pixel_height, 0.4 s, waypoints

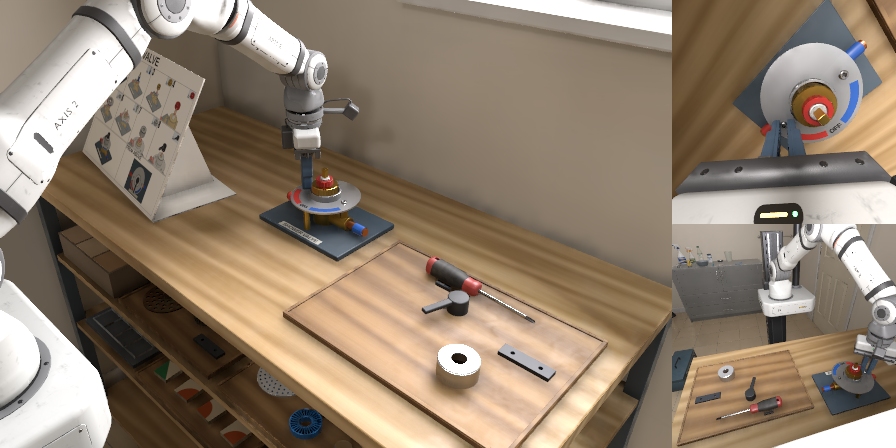R -61 560 1082, 0 100 1, 11 1 -99, 9. Base. Camera 639, 0 52 85, 100 1 0

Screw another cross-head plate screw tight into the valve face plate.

R306180079501609501491 B500500500
